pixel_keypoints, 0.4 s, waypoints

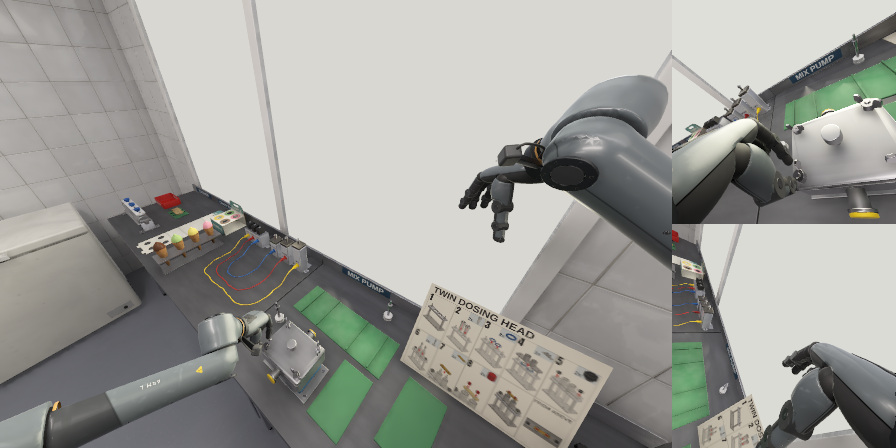R 292 -13 448, 0 84 55, 4 -55 83, 96, tips 17 -13 122, 29 106 123, 6 107 125, -18 107 121. L -225 355 691, 0 84 54, -25 52 -82, 6, tips 16 -30 124, 25 -62 125, 6 -44 75, -13 -40 66. Base. Camera 834, 0 -84 -55

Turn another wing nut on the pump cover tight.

R669400500 L419636500425680494428663506t500500500i499500500m500500500r500500500 B500500500
